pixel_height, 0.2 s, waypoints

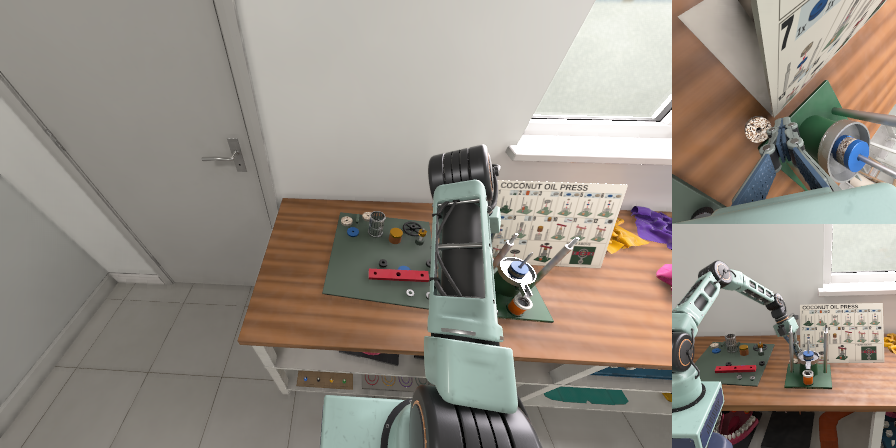R 506 686 531, 38 90 -21, 79 -43 -43, 0. Base. Camera 737, 0 71 70, 100 0 0

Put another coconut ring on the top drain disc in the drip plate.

R484257041499504498502 B500500500
